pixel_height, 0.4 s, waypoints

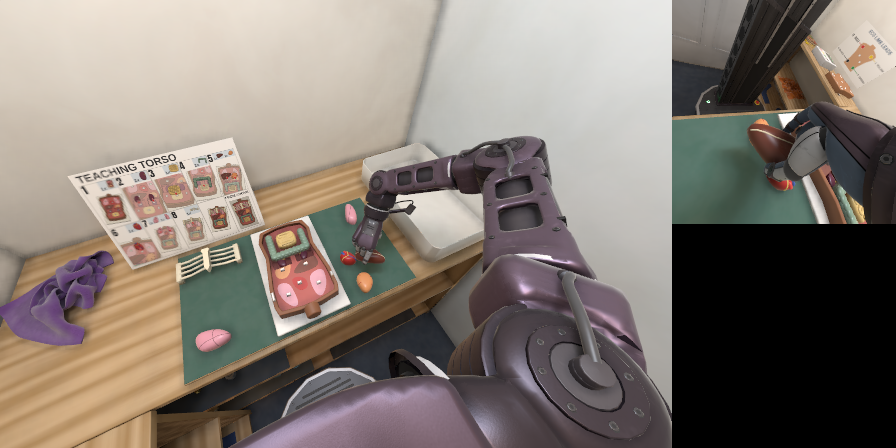R 90 580 339, 1 100 0, -44 0 -90, 28, tips 13 11 105, 13 67 105, 5 37 56, -8 35 50, -18 34 45. Base. Camera 677, 0 79 61, 100 0 0

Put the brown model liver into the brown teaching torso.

R347253096499559500485t501507499i500494499m500500501r500500500l500500500
